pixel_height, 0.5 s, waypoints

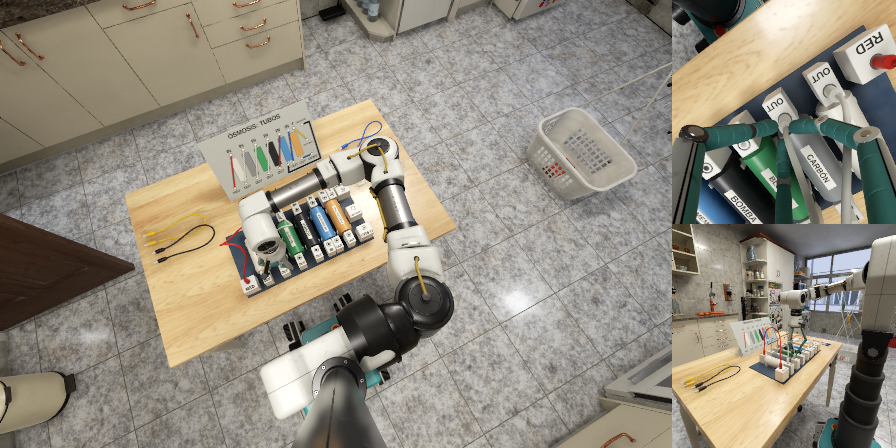R -190 1011 249, -1 100 0, -80 0 61, 13, tips 0 -14 199, 11 6 199, -11 6 199. Base. Camera 1121, 0 93 36, 100 0 0

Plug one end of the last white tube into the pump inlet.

R272239282500540500523t500489500i510506500m489506500
